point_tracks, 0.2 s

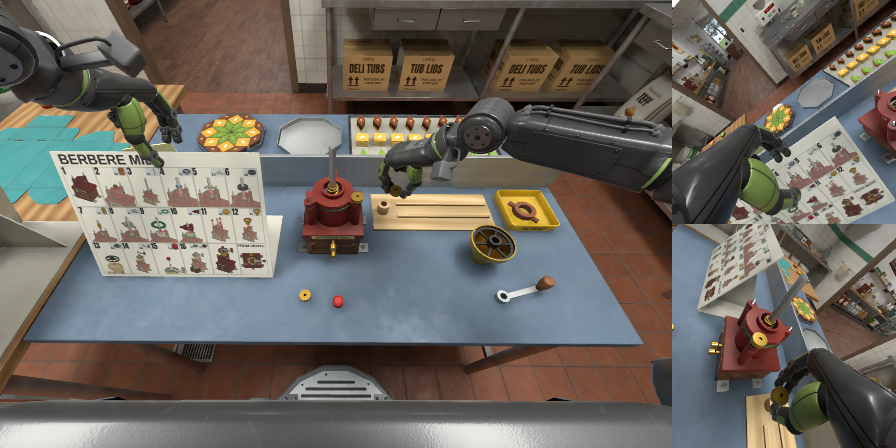R 133 -77 595, 0 57 82, -81 -48 33, 19, tips 16 28 124, 24 62 126, 6 61 125, -10 41 57, -21 40 52. L -274 -122 427, 0 58 81, 0 81 -58, 42, tips 15 -18 125, 24 -75 126, 6 -75 125, -9 -40 66, -21 -39 60. Base. Head 0 54. Camera 619, 0 -58 -81
0: (407.0, 144.2, 0.497)
1: (402.9, 192.0, 0.589)
2: (387.2, 184.4, 0.602)
3: (0.016, 0.028, 0.124)
4: (0.024, 0.062, 0.126)
5: (0.006, 0.061, 0.125)
6: (-0.010, 0.041, 0.057)
7: (-0.021, 0.040, 0.052)
10: (111.1, 66.1, 0.329)
11: (154.9, 159.2, 0.409)
12: (169.6, 133.7, 0.445)
13: (0.015, -0.018, 0.125)
14: (0.024, -0.075, 0.126)
15: (0.006, -0.075, 0.125)
16: (-0.009, -0.040, 0.066)
17: (-0.021, -0.039, 0.060)
base: (0.000, 0.000, 0.000)
head: (0.002, 0.949)

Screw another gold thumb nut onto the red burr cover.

0: (391.8, 124.3, 0.484)
1: (387.3, 174.5, 0.579)
2: (376.7, 170.9, 0.586)
3: (0.016, 0.042, 0.120)
4: (0.022, 0.055, 0.123)
5: (0.006, 0.054, 0.122)
6: (-0.010, 0.042, 0.056)
10: (110.8, 66.0, 0.329)
11: (154.7, 159.2, 0.409)
12: (169.5, 133.7, 0.445)
13: (0.015, -0.018, 0.124)
15: (0.006, -0.076, 0.125)
16: (-0.010, -0.040, 0.066)
